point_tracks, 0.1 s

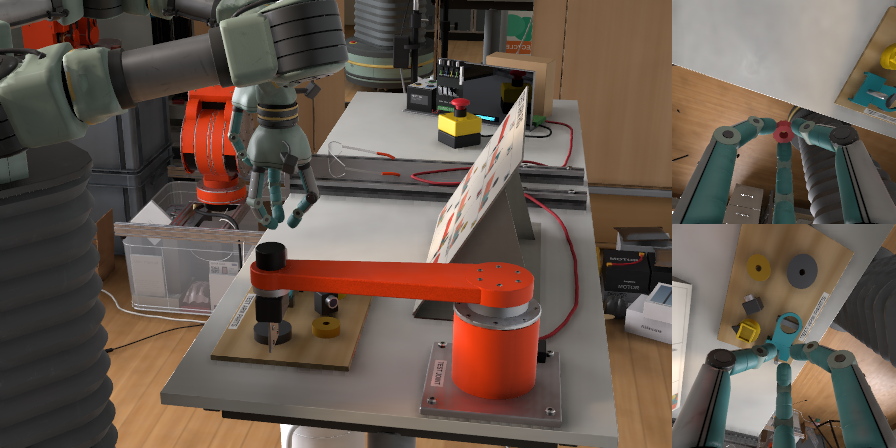R -83 -8 1526, 1 93 37, -96 -10 27, 17, tips 0 -18 144, 14 8 144, -14 8 144. L -128 -116 1750, 1 93 38, 63 29 -72, 21, tips 0 18 146, 16 -9 146, -16 -9 147. Base. Camera 723, -1 -93 -38
0: (277.7, 141.6, 1.482)
1: (291.4, 218.9, 1.521)
2: (268.2, 216.5, 1.531)
3: (0.000, -0.018, 0.144)
4: (0.014, 0.008, 0.144)
5: (-0.014, 0.008, 0.144)
10: (259.0, 88.4, 1.704)
11: (268.2, 158.9, 1.735)
12: (254.7, 153.1, 1.765)
13: (0.000, 0.018, 0.146)
14: (0.016, -0.009, 0.146)
15: (-0.016, -0.009, 0.147)
base: (0.000, 0.000, 0.000)

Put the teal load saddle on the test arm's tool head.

0: (279.6, 145.5, 1.533)
1: (292.7, 218.9, 1.578)
2: (271.4, 218.9, 1.579)
3: (0.000, -0.018, 0.146)
4: (0.014, 0.008, 0.145)
5: (-0.014, 0.008, 0.145)
10: (258.9, 88.5, 1.705)
11: (265.7, 157.9, 1.741)
12: (257.1, 154.3, 1.760)
13: (0.000, 0.010, 0.143)
14: (0.007, -0.003, 0.142)
15: (-0.007, -0.004, 0.142)
